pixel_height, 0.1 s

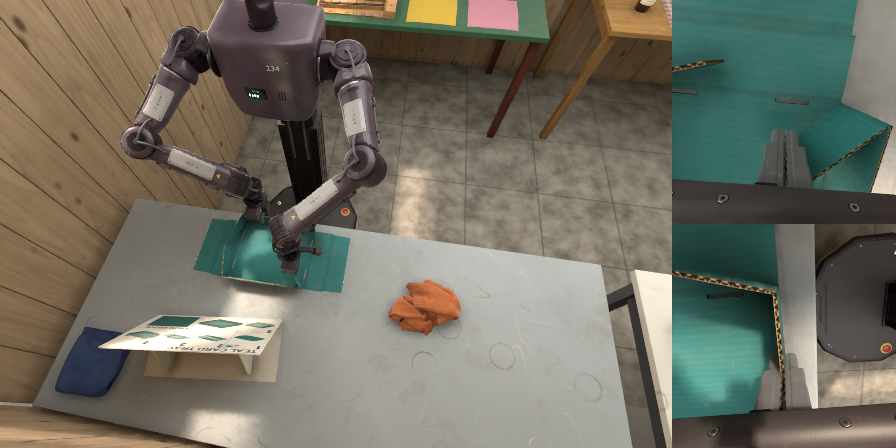R -310 1192 664, -1 100 -4, 17 4 99, 2. L -170 1183 472, 0 100 0, -16 0 -99, 1. Base. Camera 1231, -2 88 47, 100 3 0

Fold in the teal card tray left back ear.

R261218039500500500498 L301264059500504500505 B500500500
